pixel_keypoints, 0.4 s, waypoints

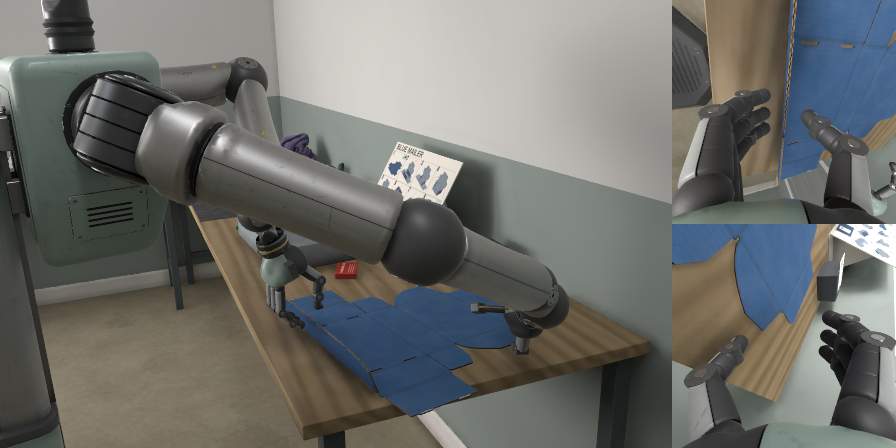R 341 178 1190, 9 23 97, 0 -97 23, 85, tips 0 -52 145, 23 51 146, 0 51 147, -23 51 146. L -63 172 1242, 35 84 42, 81 -49 31, 36, tips 0 30 145, 23 -24 147, 0 -24 147, -23 -24 147. Base. Camera 1425, -5 -96 -29

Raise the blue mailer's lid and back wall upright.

R689628502679682501674594502t500500500i500500499m500500500r500500500 L452579515484640513464659515t500493499i500504500m500504500r500504500 B500500500
